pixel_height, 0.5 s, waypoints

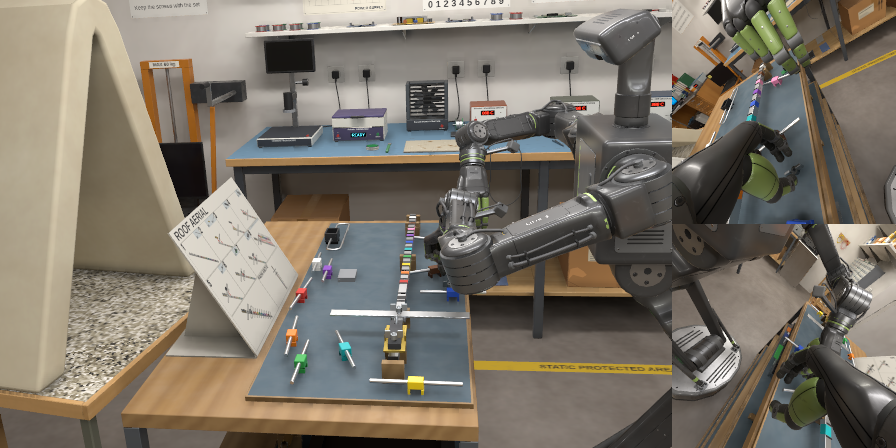R 325 559 1660, 0 100 -1, -14 -1 -99, 32, tips 15 23 124, 24 71 125, 7 71 126, -10 40 66, -21 39 59. L 232 637 1534, 0 100 0, 21 0 -98, 25, tips 14 -27 124, 24 -67 125, 6 -67 125, -10 -40 66, -21 -39 60. Base. Camera 683, -2 31 95, 100 5 0

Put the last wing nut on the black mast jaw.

R478221124500500500501t500500500i500500500m500500500r500500500l500500500 L449280025t500500500r500500500l500500500 B500500500
